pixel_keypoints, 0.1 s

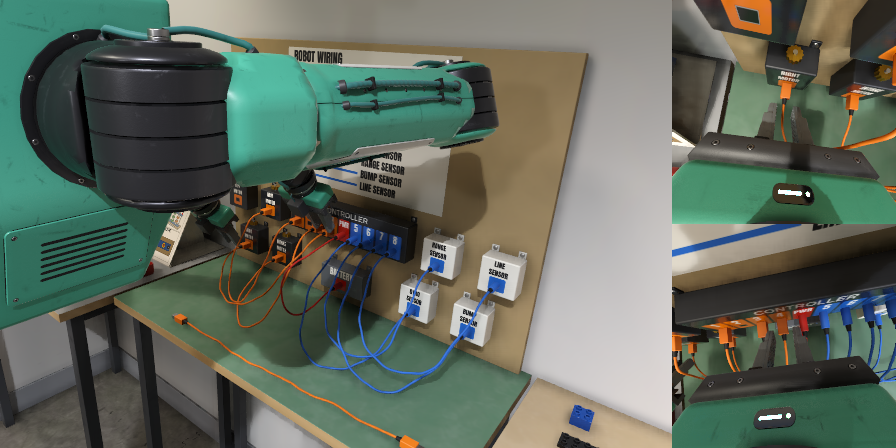R -28 0 1065, 32 62 72, 79 25 -56, 26. L -264 38 1246, 32 62 72, 78 25 -57, 22. Base. Camera 1385, 5 -94 -35

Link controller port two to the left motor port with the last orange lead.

R467442459480495463498505457 L366477473396525478384518477 B500500500
